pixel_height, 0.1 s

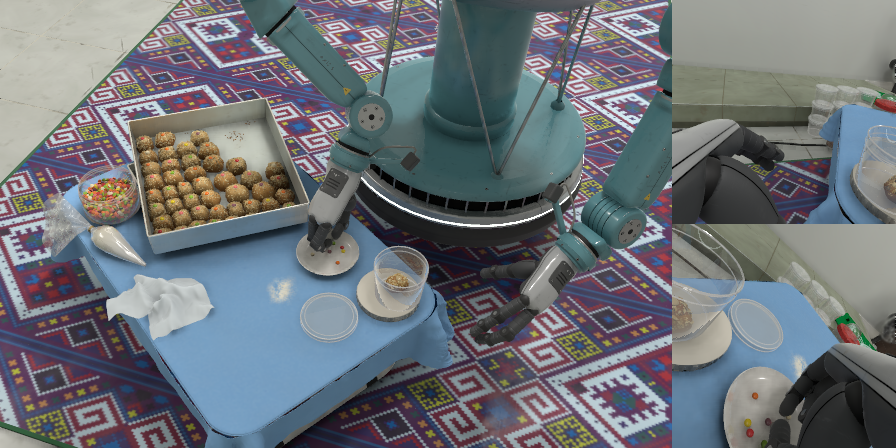R 4 830 761, -3 100 2, -60 0 -80, 0, tips 17 36 106, 19 58 107, 6 43 71. L 236 819 634, -73 65 18, 24 0 97, 96, tips 15 12 123, 21 -106 124, 4 -106 125. Camera 851, 1 72 70, 100 -2 0

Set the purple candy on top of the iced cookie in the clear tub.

R328244022500484499502t500499500i500501500m500500502
